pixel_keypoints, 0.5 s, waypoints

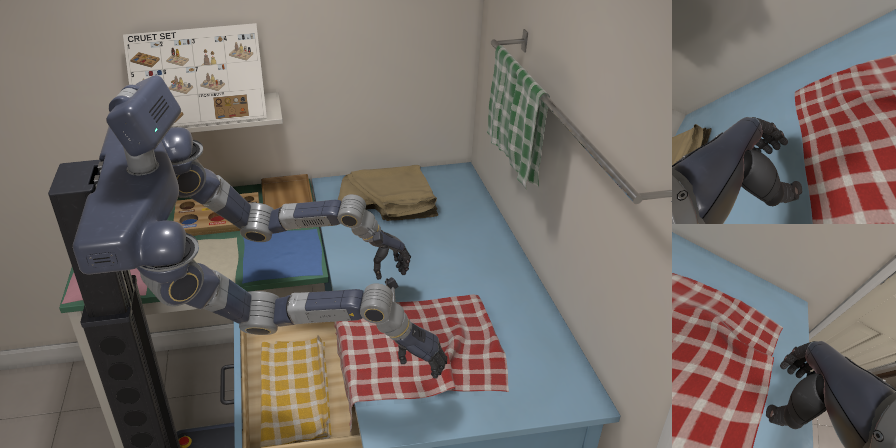R 200 331 1658, -2 74 67, 99 11 -9, 58, tips 15 10 124, 21 83 126, 4 83 126, -13 84 121, -28 85 109. L 155 136 1943, 1 90 44, -92 18 -34, 59, tips 15 -10 124, 21 -83 126, 4 -84 125, -12 -84 122, -28 -86 109. Base. Camera 2117, -4 -82 -57

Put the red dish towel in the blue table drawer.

R601653519585711507619700515t500499500i500500500m500500500r500500501l500500500 L571530492558584506589577493t500500500i500500500m500501500r500500500l500501501
